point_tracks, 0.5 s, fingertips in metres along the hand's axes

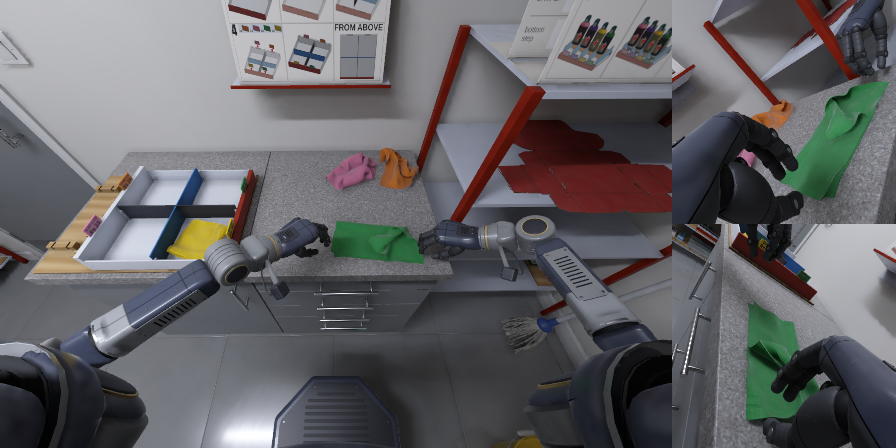R 259 78 686, -31 47 82, -87 -49 -5, 23, tips 15 27 124, 23 66 125, 6 66 125, -10 40 66, -21 39 59. L -44 58 636, 35 31 89, -66 75 0, 18, tips 15 -30 125, 24 -63 125, 6 -63 125, -10 -40 67, -21 -39 59. Base. Head 0 52. Camera 635, 0 -61 -79
0: (459.6, 231.9, 0.587)
1: (434.9, 254.9, 0.687)
2: (421.6, 247.3, 0.685)
3 thumb: (0.015, 0.027, 0.124)
4 index: (0.023, 0.066, 0.125)
5 middle: (0.006, 0.066, 0.125)
6 ring: (-0.010, 0.040, 0.066)
7 little: (-0.021, 0.039, 0.059)
10: (295.4, 232.9, 0.530)
11: (313.2, 251.0, 0.637)
12: (323.0, 240.0, 0.636)
13 thumb: (0.015, -0.030, 0.125)
14 index: (0.024, -0.063, 0.125)
15 middle: (0.006, -0.063, 0.125)
16 ring: (-0.010, -0.040, 0.067)
17 little: (-0.021, -0.039, 0.059)
base: (0.000, 0.000, 0.000)
head: (0.000, 0.908)

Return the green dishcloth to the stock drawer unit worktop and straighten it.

0: (473.1, 230.5, 0.562)
1: (443.9, 253.2, 0.663)
2: (432.0, 245.2, 0.662)
3 thumb: (0.015, 0.031, 0.124)
5 middle: (0.006, 0.065, 0.125)
7 little: (-0.021, 0.040, 0.059)
10: (329.9, 241.0, 0.544)
11: (342.1, 255.5, 0.652)
12: (352.3, 242.2, 0.651)
13 thumb: (0.015, -0.027, 0.125)
14 index: (0.024, -0.066, 0.125)
15 middle: (0.006, -0.067, 0.125)
17 little: (-0.021, -0.039, 0.060)
